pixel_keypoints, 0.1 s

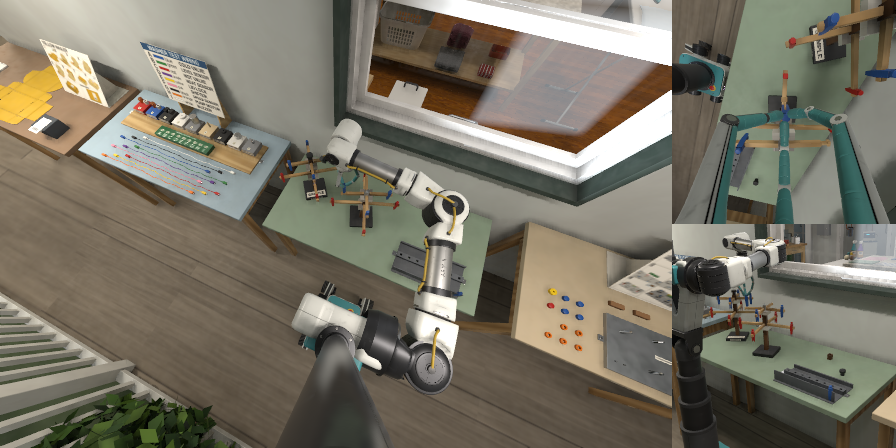R 35 -173 971, 0 35 94, 52 -80 30, 8, tips 0 -7 200, 11 7 199, -9 6 199. Base. Camera 1179, 0 -38 -92

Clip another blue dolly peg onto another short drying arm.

R508416505506442507508439503t500508498i489493496m510495496 B500500500
